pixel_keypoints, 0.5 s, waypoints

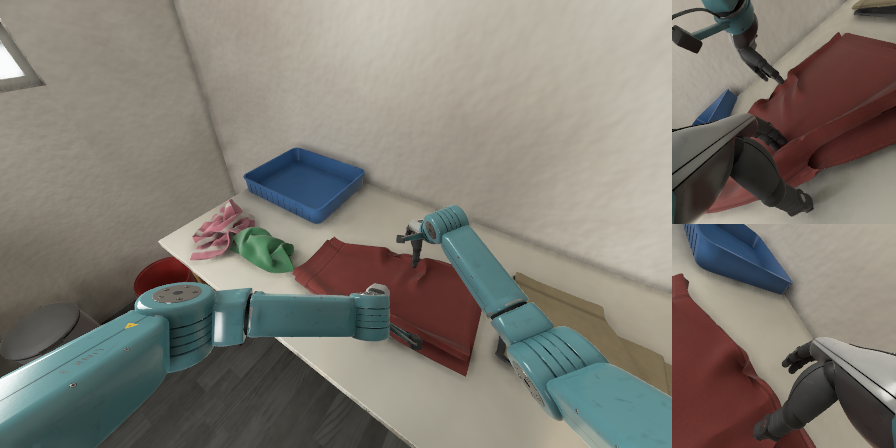R 221 75 734, 0 74 67, 9 -67 74, 85, tips 15 -3 125, 21 97 125, 4 96 126. L 96 227 618, 0 74 68, -26 65 -71, 79, tips 15 0 124, 21 -94 125, 4 -94 125. Base. Head 0 42. Camera 600, 0 -74 -67

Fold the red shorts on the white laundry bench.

R581496521573561521570525512t500500500i500500500m500500500 L544598500535665506541614497t500501500i499500500m500501500 B500500500
